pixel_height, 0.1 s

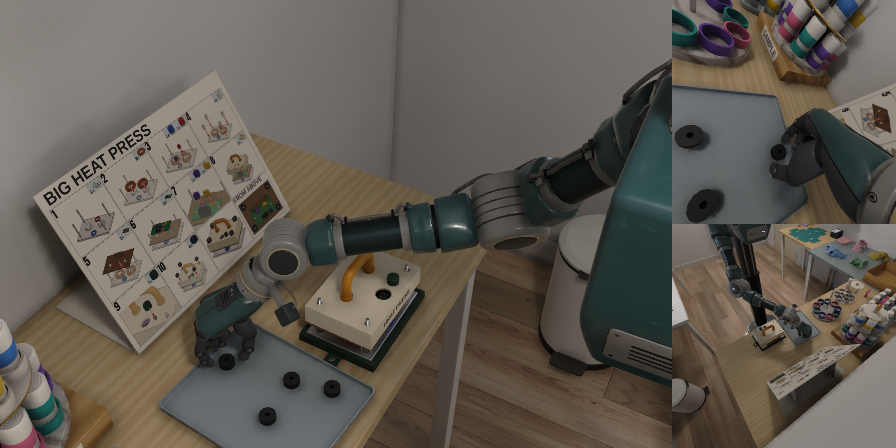R -179 997 810, -1 100 1, -97 -1 -25, 24, tips 15 20 125, 15 74 125, 6 44 75, -10 40 66, -21 39 60. Base. Camera 1024, -1 66 75, 100 1 0

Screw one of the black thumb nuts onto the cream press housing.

R225357023500500500501t500500500i500500500m500500500r500500499l500500500 B500500500
